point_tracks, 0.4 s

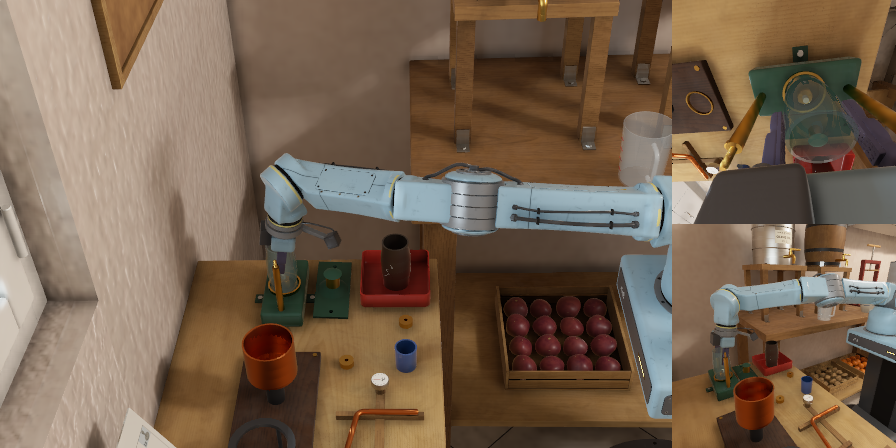R -104 78 1694, -11 78 61, -5 -62 78, 57. Camera 1224, -6 -78 -62
0: (284.4, 214.1, 1.621)
1: (279.6, 278.2, 1.664)
2: (279.6, 251.3, 1.725)

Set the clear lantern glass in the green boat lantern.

0: (284.5, 215.0, 1.622)
1: (279.8, 280.9, 1.662)
2: (279.8, 250.4, 1.730)
